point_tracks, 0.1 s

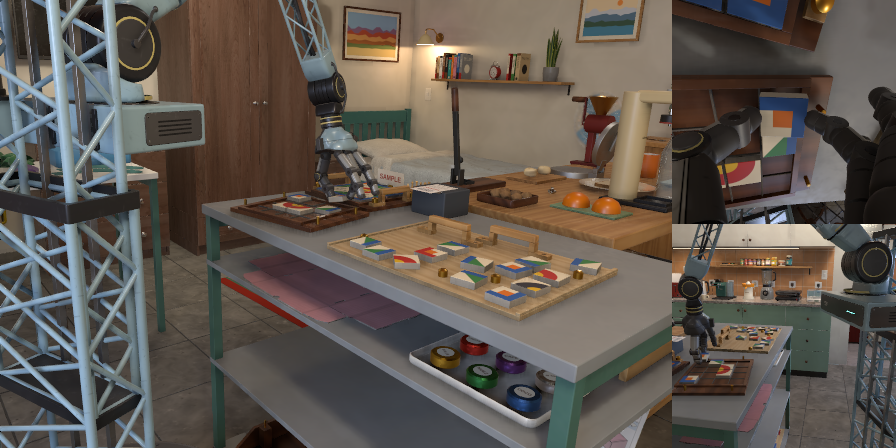R 13 -87 1525, 13 98 13, 75 -2 -67, 45, tips 0 -36 176, 30 95 176, 0 32 178, -30 94 176. Camera 373, 3 -97 -26
0: (333.7, 147.5, 1.510)
1: (330.8, 191.9, 1.547)
2: (348.6, 190.6, 1.504)
3: (0.000, -0.036, 0.176)
4: (0.030, 0.095, 0.176)
5: (0.000, 0.032, 0.178)
6: (-0.030, 0.094, 0.176)

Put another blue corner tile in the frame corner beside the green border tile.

0: (333.8, 148.2, 1.510)
1: (332.8, 192.5, 1.543)
2: (346.6, 191.6, 1.509)
3: (0.000, -0.028, 0.174)
4: (0.030, 0.094, 0.176)
5: (0.000, 0.020, 0.175)
6: (-0.030, 0.094, 0.177)
